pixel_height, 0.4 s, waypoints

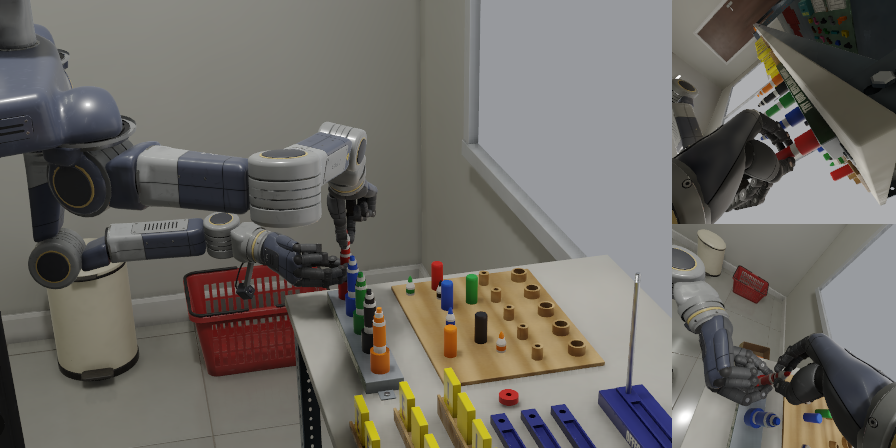R -15 778 1682, 0 100 0, 12 0 99, 7, tips 16 36 123, 24 57 125, 6 59 125, -10 40 60, -21 40 54. L -21 835 1683, 100 5 7, -7 0 100, 13, tips 15 -32 124, 24 -59 126, 6 -59 126, -10 -42 56, -22 -42 51. Base. Camera 905, -2 41 91, 100 4 0

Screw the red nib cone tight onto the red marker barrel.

R342238127500559500493t501509497i499494498m500492497r500501498l500501497 L341267070500499500488t503483495i499511496m499509495r500500500l501501501 B500500500
